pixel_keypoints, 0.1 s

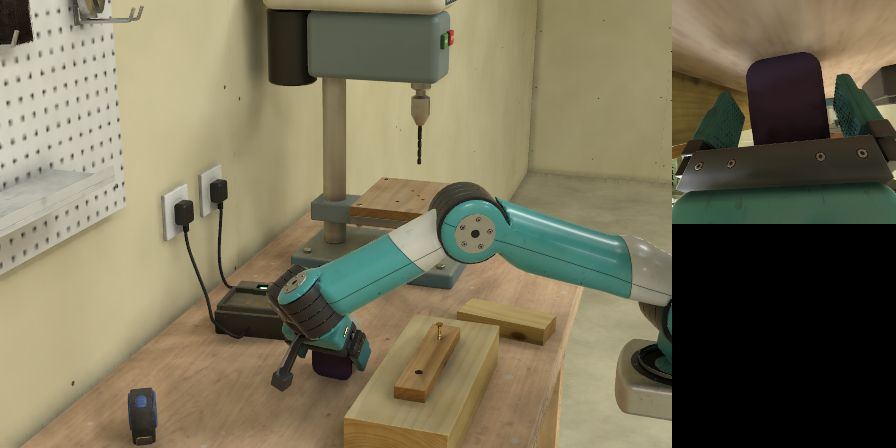R -5 202 1569, 28 54 79, -90 -14 42, 94. Camera 741, 0 -95 -32

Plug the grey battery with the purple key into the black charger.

R473635500517694506476680495
